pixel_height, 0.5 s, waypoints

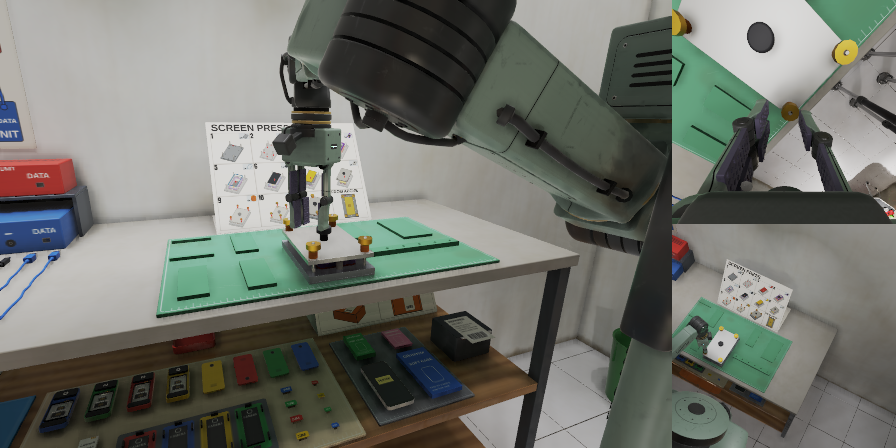R -40 165 604, -1 100 0, 87 1 -50, 34. Base. Camera 284, 0 28 96, 100 -1 0

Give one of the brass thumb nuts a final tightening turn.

R312223110501464500499 B500500500
